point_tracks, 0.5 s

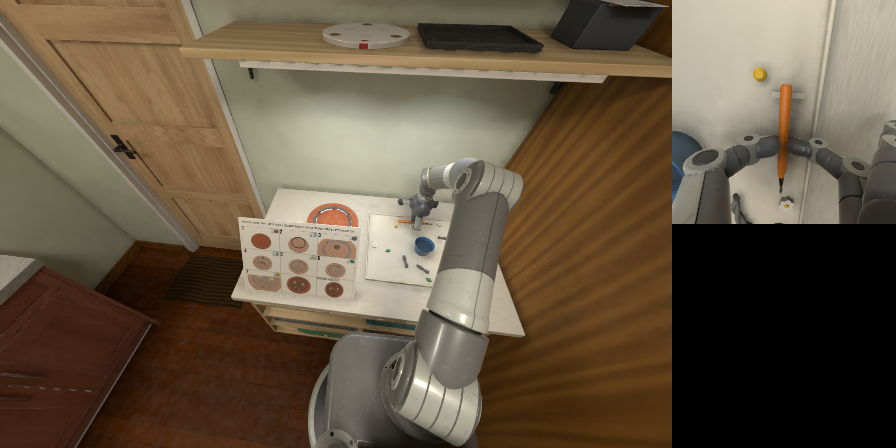R 369 -8 1070, 1 59 80, 13 -80 59, 7, tips 0 -17 158, 30 125 157, 0 14 161, -30 125 157. Base. Camera 1703, 0 -63 -77
0: (419.7, 204.8, 0.974)
1: (412.5, 223.6, 1.063)
2: (412.1, 219.1, 1.078)
3: (0.000, -0.017, 0.158)
4: (0.030, 0.125, 0.157)
5: (0.000, 0.014, 0.161)
6: (-0.030, 0.125, 0.157)
base: (0.000, 0.000, 0.000)

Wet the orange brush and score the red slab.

0: (419.6, 205.0, 0.975)
1: (412.4, 223.2, 1.066)
2: (412.1, 219.9, 1.077)
3: (0.000, -0.014, 0.157)
4: (0.030, 0.113, 0.166)
5: (0.000, 0.010, 0.158)
6: (-0.030, 0.112, 0.167)
